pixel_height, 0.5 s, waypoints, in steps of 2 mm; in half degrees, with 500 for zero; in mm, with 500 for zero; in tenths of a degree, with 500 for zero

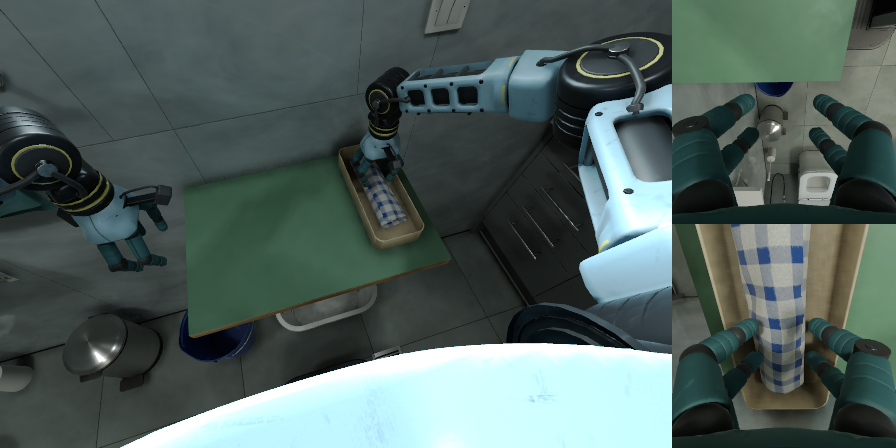R 97 543 471, 0 100 0, -96 0 -29, 44, tips 19 -30 131, 19 30 131, -19 30 131, -19 -30 131. L -318 435 220, 0 100 0, 27 0 -96, 52, tips 19 34 131, 19 -34 131, -19 -34 131, -19 34 131. Base. Camera 1457, 0 86 52, 100 0 0

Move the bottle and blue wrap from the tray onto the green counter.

R372184436500500500501t500499500i500500500m500500500r500500500 L148244511500500500499t500500500i500500500m500499500r500500500 B500500500
